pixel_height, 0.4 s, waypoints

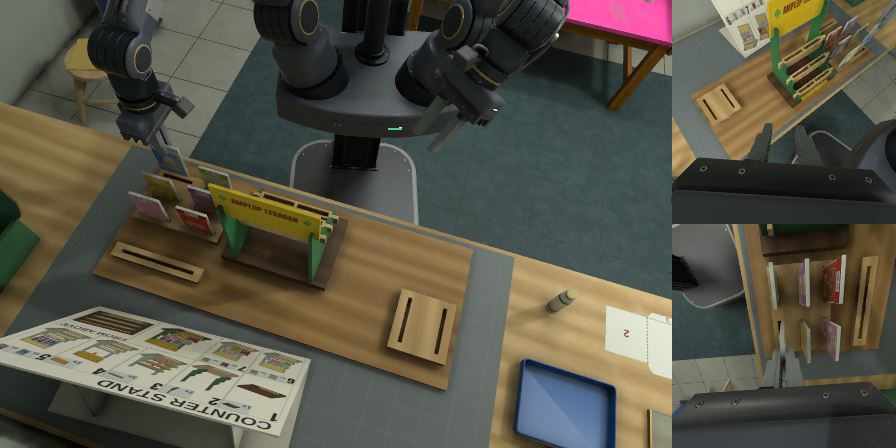R -302 720 555, 0 100 0, -30 0 -95, 5. L 183 600 498, -48 83 -28, -50 0 86, 31. Base. Camera 874, 4 88 48, 100 -5 0

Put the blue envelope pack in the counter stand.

R203151227500500500495 L427136274 B500500500
